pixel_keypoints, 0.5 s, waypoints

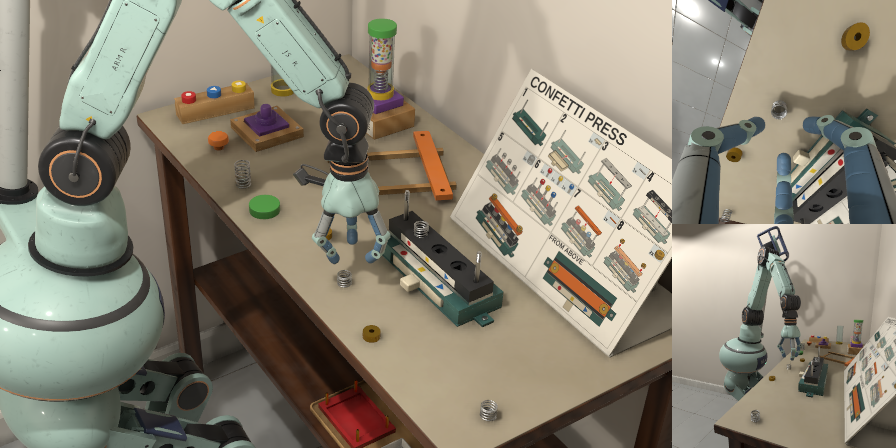R 27 41 1704, 4 82 58, 87 -32 39, 50, tips 0 -33 146, 28 17 147, -28 16 147. Camera 1895, 0 -81 -59

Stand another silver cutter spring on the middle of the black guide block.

R508454503488555503527534504t500500500i501501500m500500500
